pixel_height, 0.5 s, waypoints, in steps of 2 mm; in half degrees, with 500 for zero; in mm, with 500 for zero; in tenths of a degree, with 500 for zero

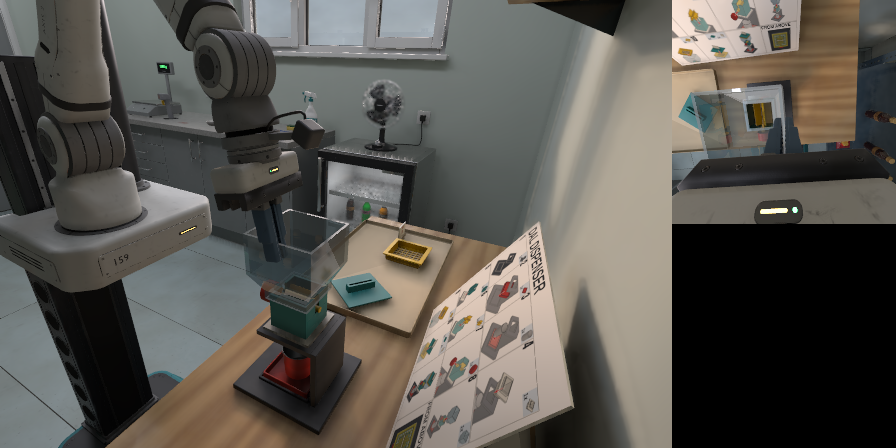R -71 220 391, 18 98 -10, -47 0 -89, 4. Base. Camera 1322, 2 42 91, 100 -4 0

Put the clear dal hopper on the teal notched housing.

R275254547499501500511 B500500500
